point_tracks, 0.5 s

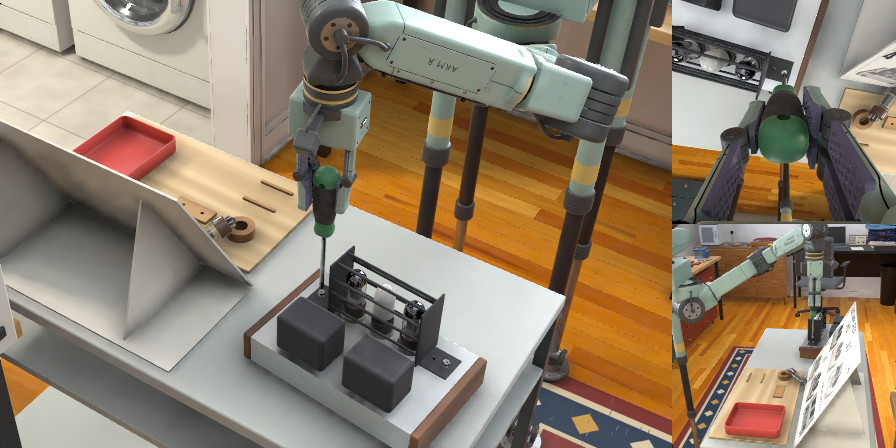R -13 -37 1283, -4 76 65, -93 -27 25, 31. Base. Camera 1037, 4 -76 -65
0: (328.7, 113.0, 1.204)
1: (344.0, 198.3, 1.276)
2: (305.9, 187.4, 1.289)
base: (0.000, 0.000, 0.000)

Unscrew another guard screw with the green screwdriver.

0: (327.2, 111.5, 1.207)
1: (323.1, 201.5, 1.270)
2: (322.6, 181.9, 1.299)
